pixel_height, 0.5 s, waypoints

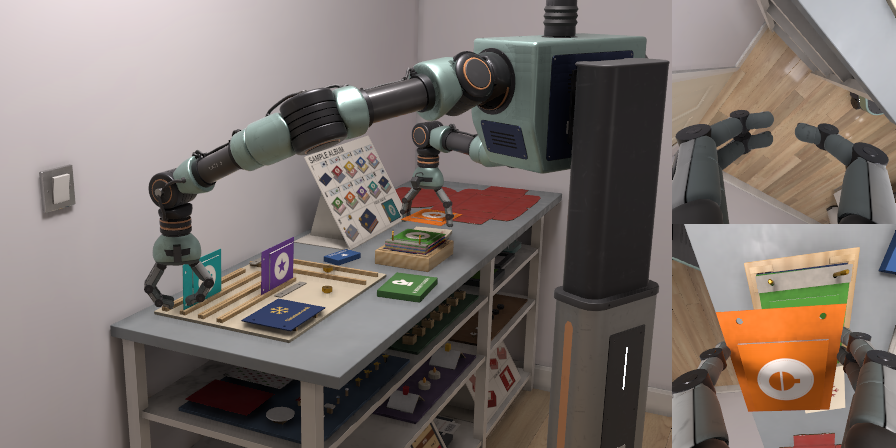R 251 619 2323, 1 100 0, -85 1 52, 115, tips 0 -68 146, 12 64 147, -12 64 147. L -304 595 1581, 0 100 0, 98 0 20, 21, tips 0 20 129, 12 -18 130, -12 -18 130. Base. Camera 741, 0 26 96, 100 0 0

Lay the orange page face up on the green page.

R426217122500500500485t500512502i500490502m500490502 L179305145500500500499t500500500i500500500m500500500 B511486544
